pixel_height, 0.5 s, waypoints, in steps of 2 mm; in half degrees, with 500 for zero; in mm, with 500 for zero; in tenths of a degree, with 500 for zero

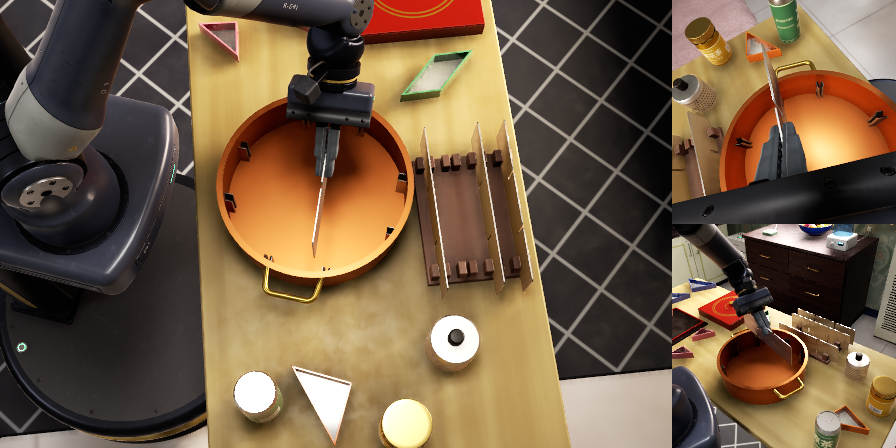R -20 1111 450, -9 73 -68, -99 1 14, 1. Base. Camera 2042, 0 95 31, 100 0 0

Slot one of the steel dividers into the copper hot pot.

R278162460500509501499 B500500500
